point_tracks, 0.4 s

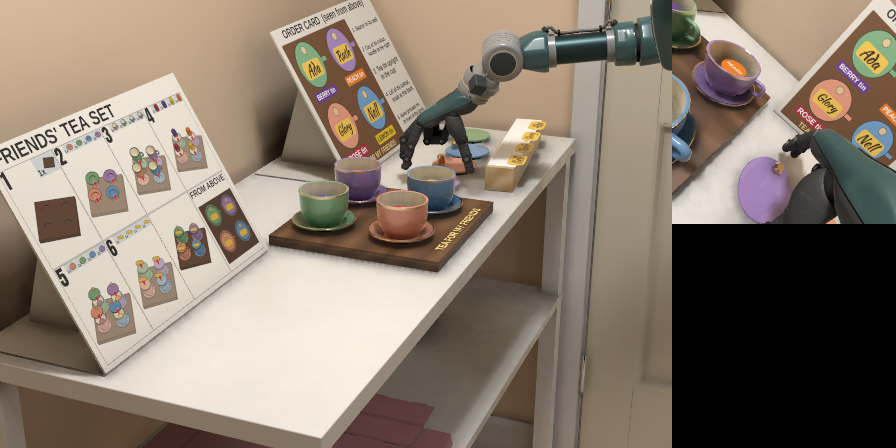R 178 -105 1944, 2 93 37, -94 -10 31, 96, tips 15 -10 124, 24 103 125, 6 104 125, -10 40 67, -22 39 60. Base. Camera 1433, -2 -93 -36
0: (437.6, 96.3, 1.900)
1: (469.4, 165.9, 1.925)
2: (404.8, 160.2, 1.962)
3: (0.015, -0.010, 0.124)
4: (0.024, 0.103, 0.125)
5: (0.006, 0.104, 0.125)
6: (-0.010, 0.040, 0.067)
7: (-0.022, 0.039, 0.060)
base: (0.000, 0.000, 0.000)

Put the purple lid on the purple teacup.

0: (436.8, 112.1, 1.904)
1: (468.5, 181.3, 1.930)
2: (404.1, 175.4, 1.966)
4: (0.024, 0.103, 0.126)
5: (0.006, 0.103, 0.125)
7: (-0.021, 0.038, 0.059)
